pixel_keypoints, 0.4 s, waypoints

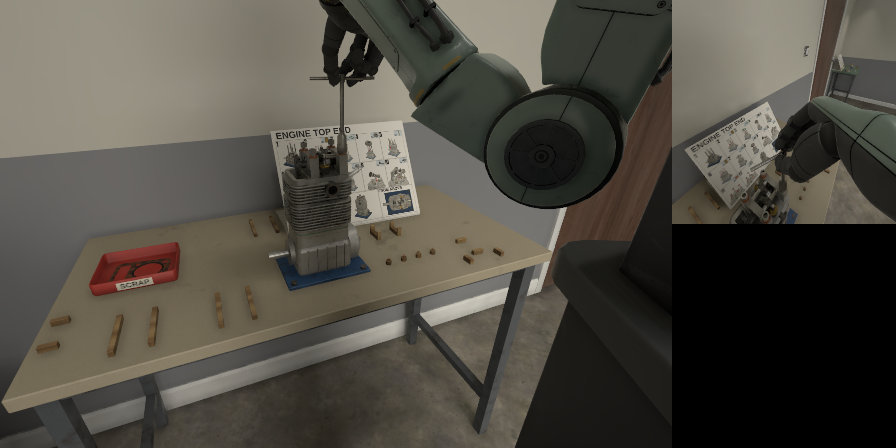R 9 -274 631, -27 51 82, 79 -37 49, 10, tips 17 42 146, 29 66 147, 8 76 150, -13 48 76. Base. Camera 1218, -1 -90 -45

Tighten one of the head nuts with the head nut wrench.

R526176499497278497512273501t503498501i501504502m500498499r500501495 B500500500
